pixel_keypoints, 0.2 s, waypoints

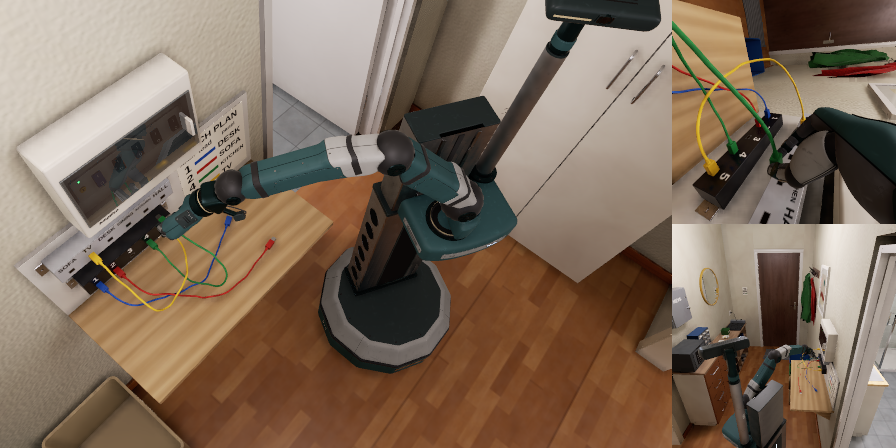R -413 -3 1241, -61 -6 79, -59 70 -40, 4, tips 16 33 124, 16 59 125, 7 45 62. Base. Camera 1373, 11 -48 -87

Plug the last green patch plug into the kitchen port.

R339497503324488502319496504t502512496i502488496m500500500 B500500500
